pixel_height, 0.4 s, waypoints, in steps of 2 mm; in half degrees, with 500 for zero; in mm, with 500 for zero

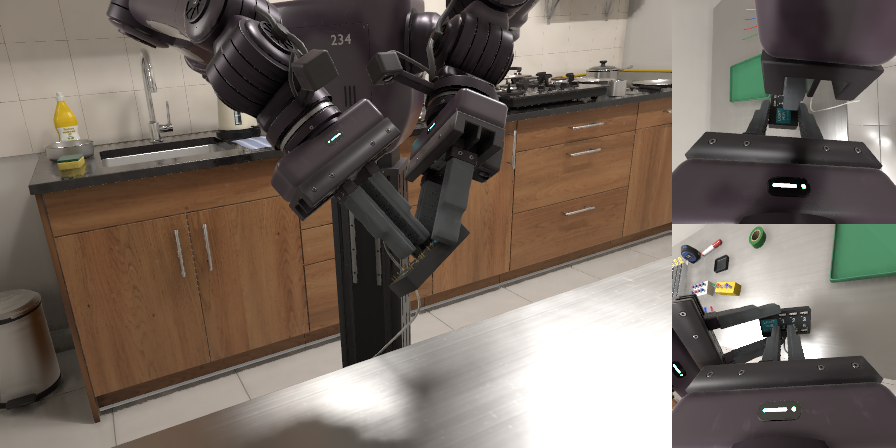R 53 165 429, 62 72 -30, -73 39 -56, 9. L 76 164 427, -30 71 -63, -29 57 77, 39. Camera 1177, -2 32 95, 100 6 0

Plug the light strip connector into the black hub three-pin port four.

R402231509500500500491 L430231509500501502461
